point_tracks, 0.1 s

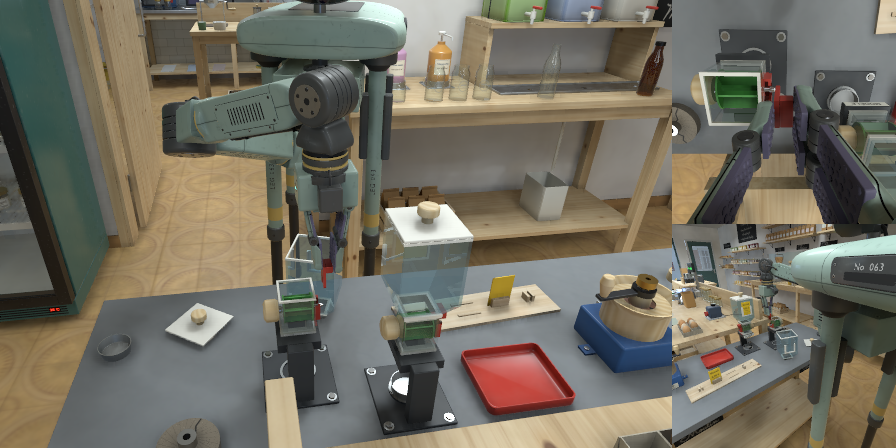R -14 50 737, 0 87 49, 98 -9 16, 14. Base. Camera 637, 1 -87 -49
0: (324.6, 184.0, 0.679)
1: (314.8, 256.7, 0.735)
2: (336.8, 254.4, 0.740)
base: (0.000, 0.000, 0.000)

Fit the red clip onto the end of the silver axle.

0: (317.8, 198.4, 0.683)
1: (310.1, 269.5, 0.739)
2: (328.3, 267.6, 0.744)
